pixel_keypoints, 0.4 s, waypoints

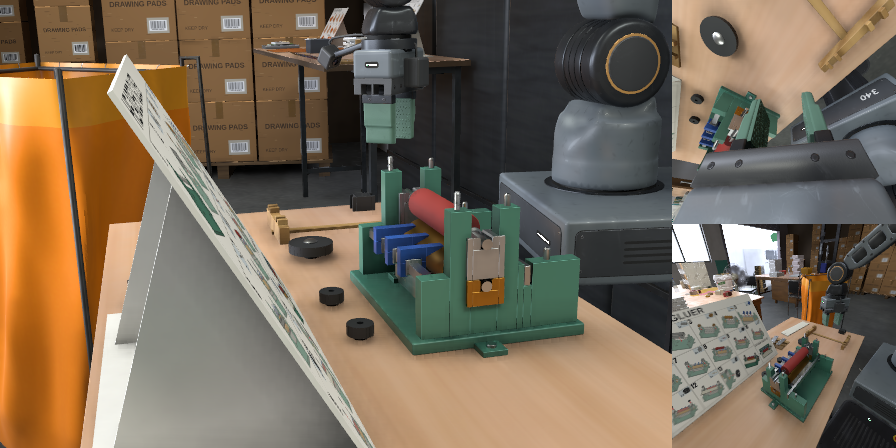R 70 -119 1032, 3 97 24, 50 -22 84, 42. Base. Camera 297, -3 -97 -25

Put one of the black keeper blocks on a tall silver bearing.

R533257627534386623534377625 B500500500
